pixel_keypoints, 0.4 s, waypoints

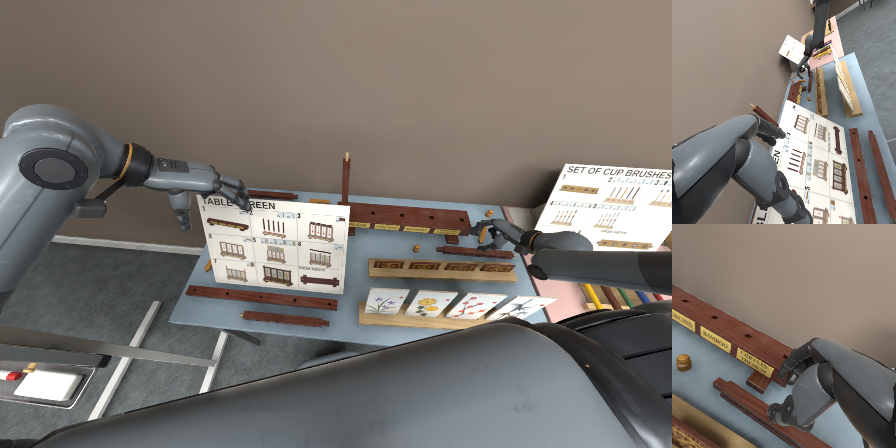R 476 53 745, -31 45 84, -2 -88 47, 38, tips 17 19 124, 26 74 124, 6 74 124, -13 40 66. L -242 -22 455, 0 58 82, -87 40 -28, 96, tips 17 13 122, 29 -106 123, 6 -107 125, -13 -40 67. Base. Head -12 55. Camera 720, 0 -57 -82

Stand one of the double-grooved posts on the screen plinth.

R680500522647539500641514515t500500500i500500500m500500500r500500499 L348414501t500500500r500500500 B500500500
